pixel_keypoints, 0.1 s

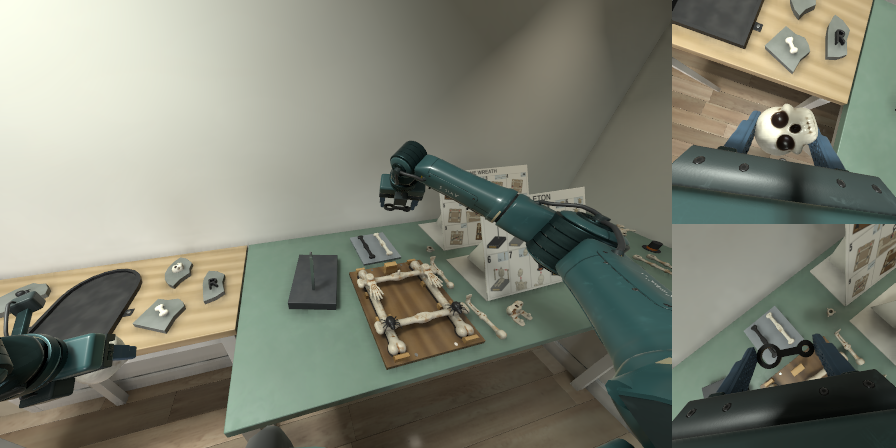R 186 -60 676, 14 38 91, 97 12 -19, 77. L -410 240 396, -17 48 86, 94 -18 29, 64. Base. Camera 570, 0 -84 -55

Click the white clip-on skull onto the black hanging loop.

R561447508546475509575482496 L203707500294690496243712504 B500500500
